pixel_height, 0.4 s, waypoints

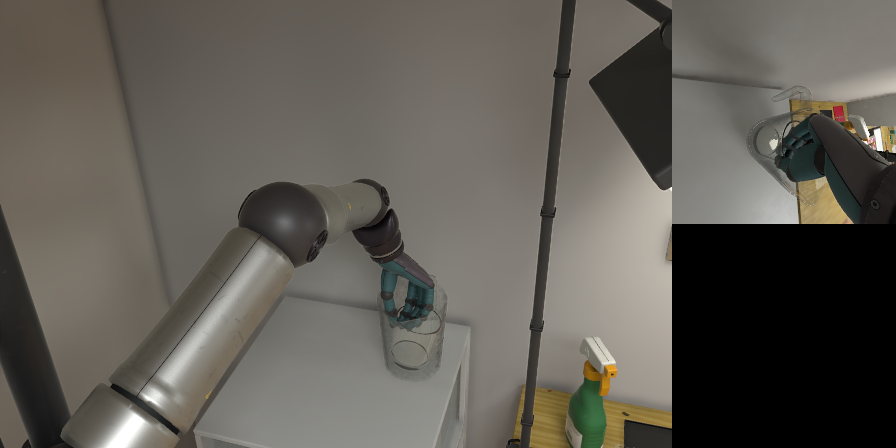R 59 781 996, -20 92 -33, 85 33 42, 0, tips 16 41 123, 19 56 124, 5 52 122, -12 53 120, -27 56 109. Camera 883, -3 50 86, 100 6 0

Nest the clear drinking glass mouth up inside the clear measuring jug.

R397326088499500505500t496522489i501485494m500497498r500499500l500500500
